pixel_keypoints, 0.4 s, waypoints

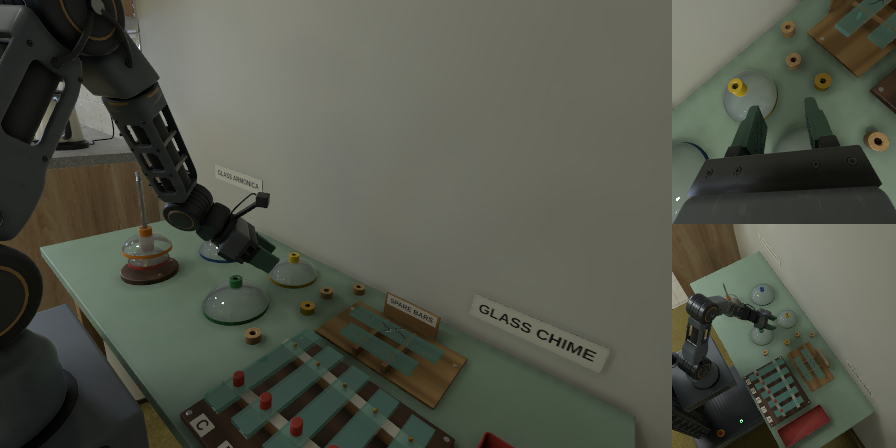R -146 70 720, 69 55 47, 29 38 -88, 49. Camera 439, 8 -93 -36

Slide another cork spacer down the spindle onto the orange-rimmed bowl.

R457528548490561549499584555
